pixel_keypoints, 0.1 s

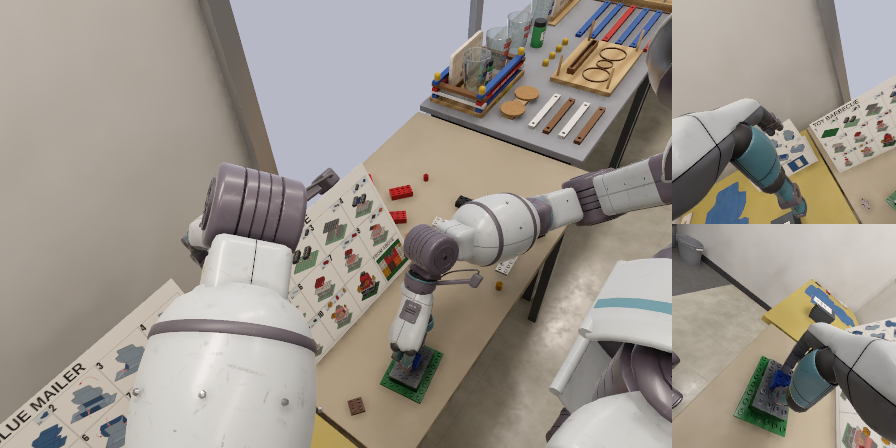R 161 283 1063, 9 69 72, -55 64 -54, 13, tips 21 35 153, 23 80 155, 9 55 79. L -125 76 694, 12 66 74, 76 42 -50, 119, tips 22 14 152, 30 -130 154, 6 -130 154. Base. Camera 1052, -12 -66 -74

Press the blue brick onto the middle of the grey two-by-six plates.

R575653506576693502571704509t505533488i506468488m500499501 L386494500 B500500500
